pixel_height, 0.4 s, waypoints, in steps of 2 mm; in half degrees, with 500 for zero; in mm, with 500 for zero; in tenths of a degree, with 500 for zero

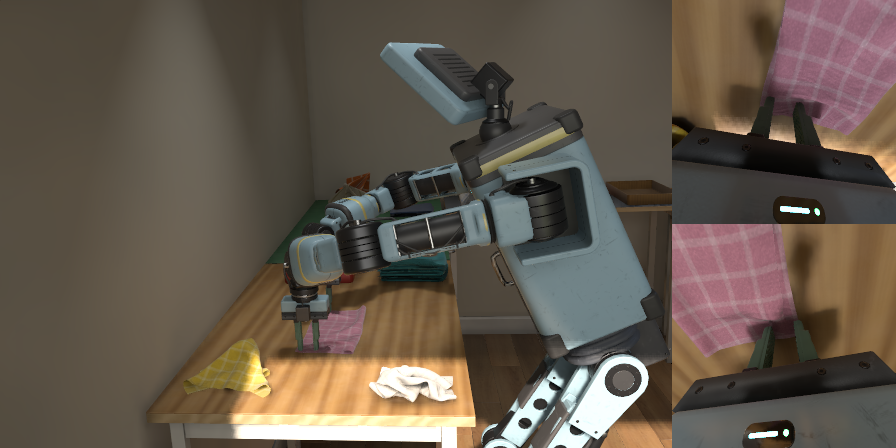R -76 636 1743, -1 100 -2, -99 0 13, 28. L -105 636 1487, 0 100 0, 99 0 -12, 28. Base. Camera 1430, -1 22 98, 100 6 0

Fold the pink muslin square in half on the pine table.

R321306397501500500499 L307344397500500500501 B500500500
